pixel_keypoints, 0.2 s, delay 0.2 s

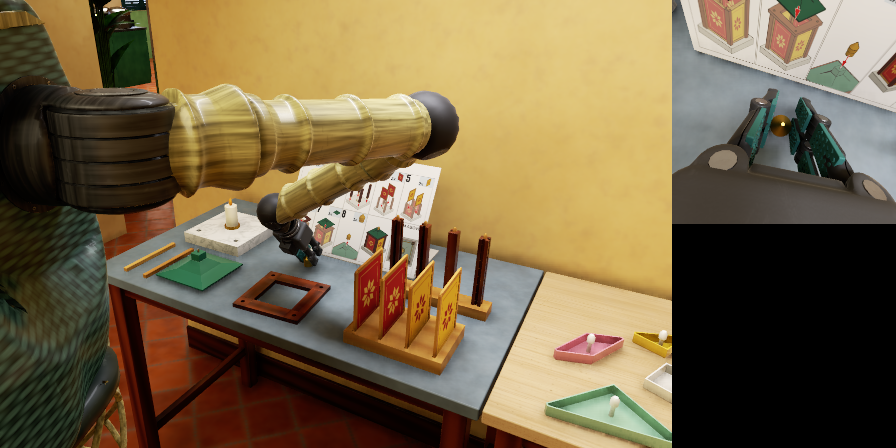R -71 79 1486, 31 47 82, 87 21 -45, 26. Base. Camera 718, 0 -91 -41

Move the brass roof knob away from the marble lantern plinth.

R456517503470546499476548506 B500500500
